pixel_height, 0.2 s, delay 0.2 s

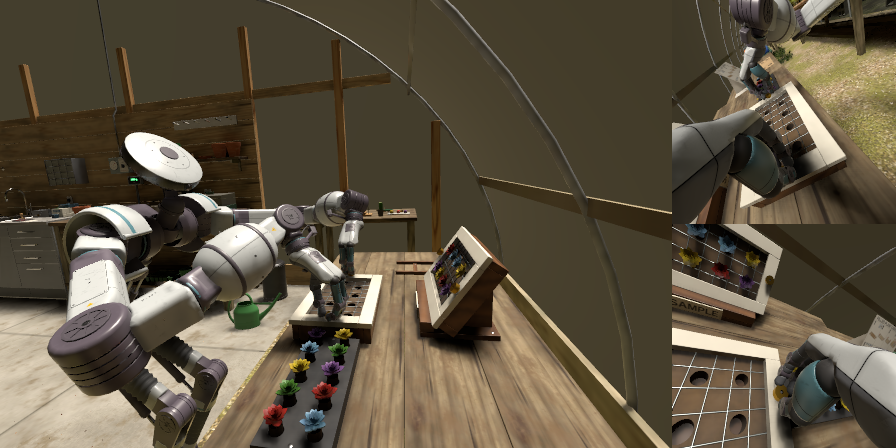R -42 363 756, 0 100 0, 75 0 -66, 12, tips 14 42 152, 35 77 155, 8 73 153. L 23 358 1072, 0 100 -1, 15 1 99, 2, tips 29 -48 151, 32 -65 152, 8 -75 153. Base. Camera 445, -1 18 98, 100 6 0

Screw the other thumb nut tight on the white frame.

R328310082500500500488t515514496i497489497m500497499 L348268086500500500498t495494498i500499500m501505499 B500500500
